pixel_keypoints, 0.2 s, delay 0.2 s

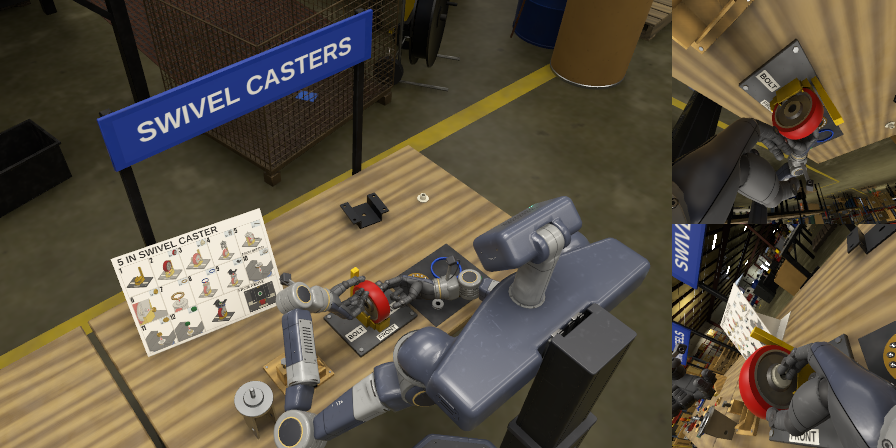R 150 213 1719, -78 47 -42, -61 -40 68, 48, tips 15 15 124, 24 78 125, 6 79 125, -10 40 66, -22 39 59. L 67 165 1594, 78 -45 44, -12 -78 -61, 32, tips 15 -24 124, 24 -70 125, 7 -70 125, -10 -40 66, -22 -40 59. Base. Camera 1472, -1 -70 -72

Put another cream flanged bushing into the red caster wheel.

R590562497570604495551584498t500500500i499501500m500499500r500500500l500500500 L489627500523583502525600499t500501500i500500500m500499500r500500500l500500500 B500500500
